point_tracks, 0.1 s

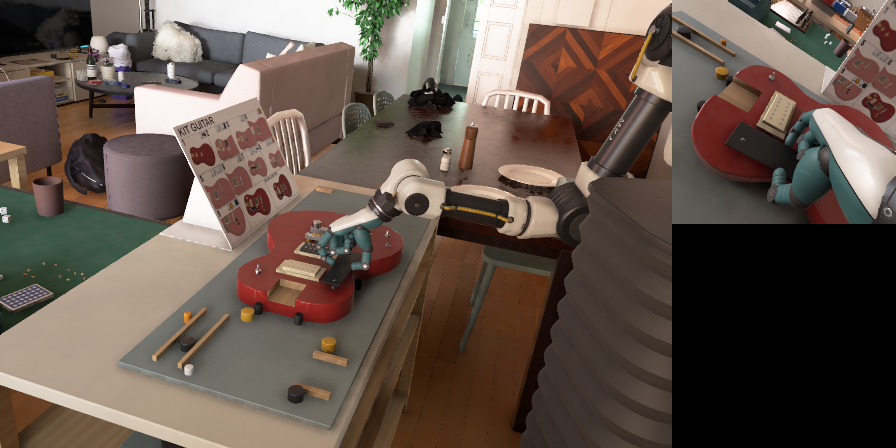R 12 89 1160, -13 96 24, -95 -19 26, 20, tips 17 22 107, 17 70 108, 6 45 63, -10 43 56, -22 42 51. Base. Camera 604, 9 -91 -40
0: (349.4, 209.7, 1.131)
1: (350.8, 269.7, 1.155)
2: (331.7, 265.4, 1.166)
3: (0.017, 0.022, 0.107)
4: (0.017, 0.070, 0.108)
5: (0.006, 0.045, 0.063)
6: (-0.010, 0.043, 0.056)
7: (-0.022, 0.042, 0.051)
base: (0.000, 0.000, 0.000)

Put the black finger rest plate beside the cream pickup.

0: (349.5, 210.7, 1.132)
1: (347.3, 269.8, 1.158)
2: (335.4, 267.1, 1.164)
3: (0.017, 0.032, 0.104)
4: (0.019, 0.059, 0.103)
6: (-0.011, 0.043, 0.056)
7: (-0.021, 0.042, 0.051)
